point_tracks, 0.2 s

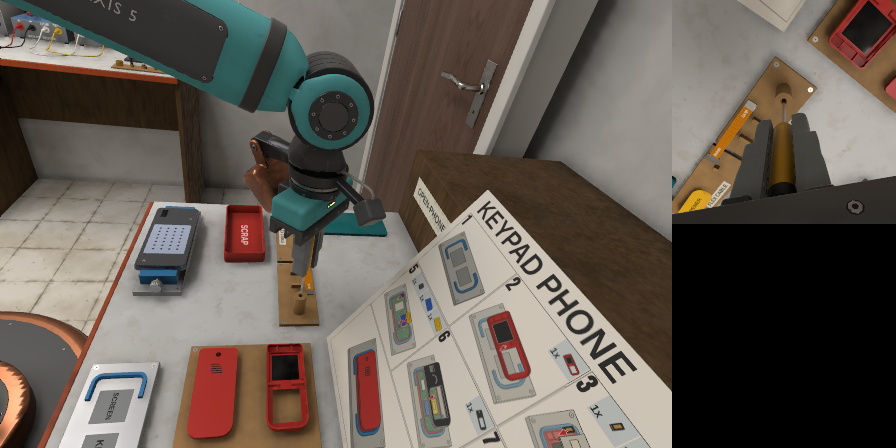R -42 53 515, -15 81 57, -52 43 -74, 14. Camera 450, 15 -81 -57
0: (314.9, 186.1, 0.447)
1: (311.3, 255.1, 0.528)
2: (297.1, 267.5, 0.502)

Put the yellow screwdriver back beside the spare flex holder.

0: (314.1, 188.6, 0.449)
1: (307.9, 259.3, 0.525)
2: (299.4, 266.7, 0.510)
